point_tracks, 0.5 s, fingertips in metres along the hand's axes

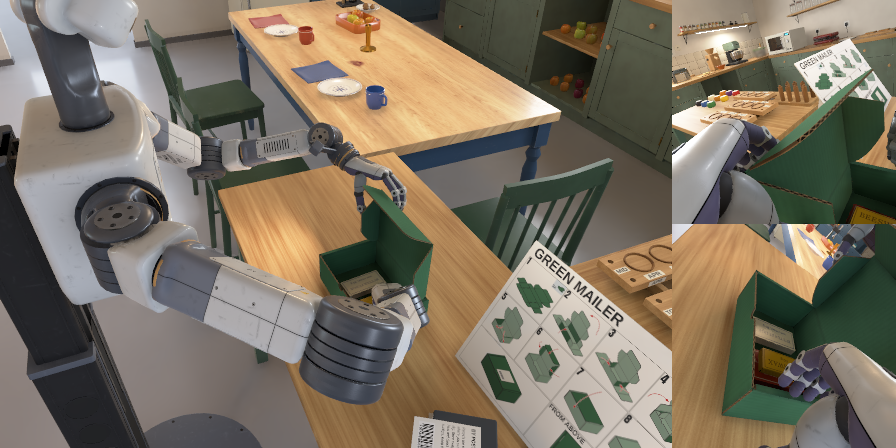R 94 204 1112, 2 69 72, -6 -72 69, 58, tips 15 10 125, 21 84 126, 4 82 125, -13 85 121, -28 87 109. L 104 -30 1241, 22 97 6, -89 17 43, 62, tips 17 -7 125, 20 -84 125, 4 -84 125, -12 -85 122, -27 -87 109. Base. Camera 1700, -2 -80 -60
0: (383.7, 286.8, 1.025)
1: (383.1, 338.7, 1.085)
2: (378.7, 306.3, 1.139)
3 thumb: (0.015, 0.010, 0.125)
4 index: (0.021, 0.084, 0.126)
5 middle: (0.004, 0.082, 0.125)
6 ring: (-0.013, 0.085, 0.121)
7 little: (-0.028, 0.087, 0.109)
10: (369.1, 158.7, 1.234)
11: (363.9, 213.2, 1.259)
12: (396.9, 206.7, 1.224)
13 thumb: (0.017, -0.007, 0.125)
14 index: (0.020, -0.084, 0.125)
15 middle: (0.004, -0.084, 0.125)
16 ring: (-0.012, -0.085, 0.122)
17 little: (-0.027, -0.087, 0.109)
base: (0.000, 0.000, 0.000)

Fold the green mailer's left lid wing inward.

0: (384.3, 289.4, 1.032)
1: (383.2, 343.1, 1.087)
2: (378.6, 308.9, 1.146)
3 thumb: (0.015, 0.009, 0.125)
5 middle: (0.003, 0.093, 0.128)
7 little: (-0.027, 0.087, 0.109)
10: (369.5, 158.4, 1.237)
11: (365.7, 212.7, 1.260)
12: (396.2, 206.6, 1.227)
13 thumb: (0.017, -0.014, 0.124)
14 index: (0.021, -0.084, 0.125)
15 middle: (0.004, -0.084, 0.126)
